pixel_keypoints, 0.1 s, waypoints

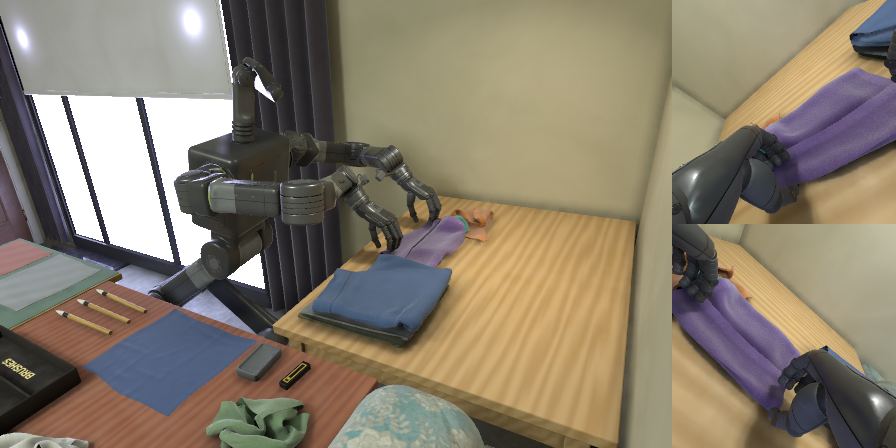R 145 59 1335, 15 92 35, 87 5 -49, 34, tips 15 22 125, 21 71 125, 4 71 125, -12 72 121, -28 74 109. L 280 -16 1484, 17 93 33, -81 -6 59, 34, tips 15 -22 124, 21 -71 125, 4 -71 125, -12 -71 122, -27 -73 109. Base. Camera 1413, -7 -92 -40

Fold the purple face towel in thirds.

R544476503539533504559535501t500499499i500500500m500500500r500500500 L582443502579494500592496505t500500500i499499500m500500500r500500500l500501500 B500500500
